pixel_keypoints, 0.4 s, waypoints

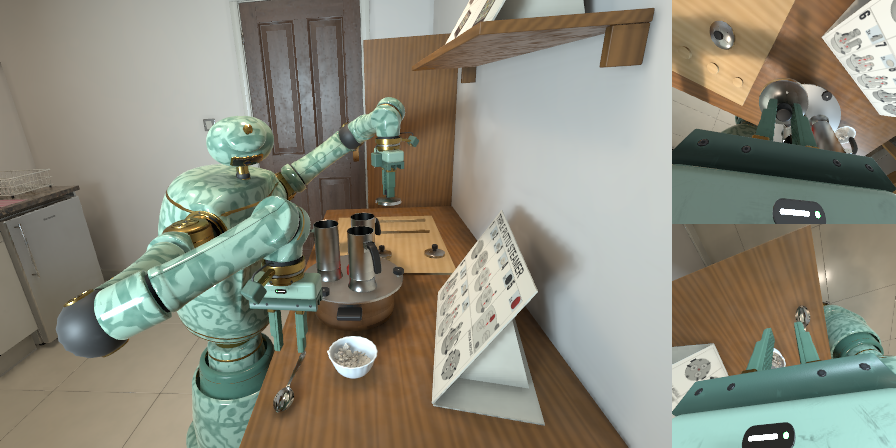R -78 202 618, 4 97 26, -99 0 17, 30. L 150 -92 1033, 6 94 34, 23 32 -92, 20. Base. Camera 1388, -6 -94 -33

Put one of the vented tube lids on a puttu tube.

R448578500468676500440674500 L534390354536464367534461352 B500500500
